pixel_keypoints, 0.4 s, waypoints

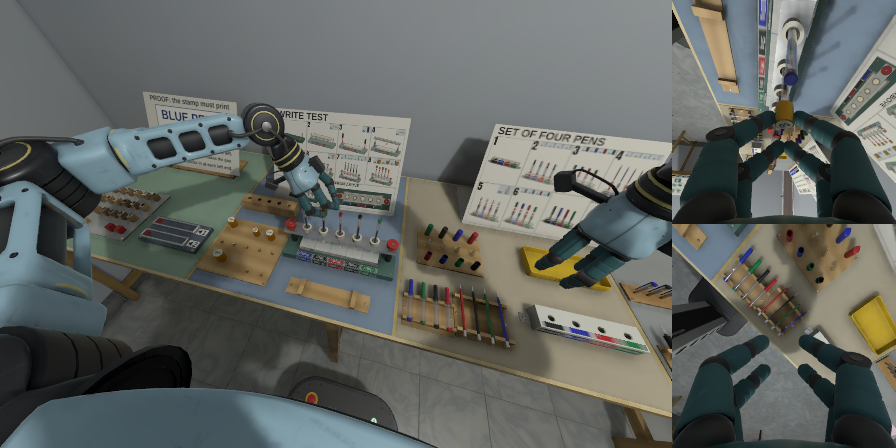R 356 63 350, 0 64 77, 82 -44 36, 30, tips 19 -23 131, 19 23 131, -19 24 131, -19 -23 131. L -17 -42 528, 51 60 62, 9 -75 65, 15, tips 19 16 131, 19 -15 131, -19 -6 130, -19 6 130. Base. Head 15 50. Camera 568, 0 -64 -77

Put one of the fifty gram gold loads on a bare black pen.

R805481501717572498733546503t500499501i500501500m500500500r500500500 L459415503490467494489476512t500494498i500509497m500506497r500494498 B500500500 E500500
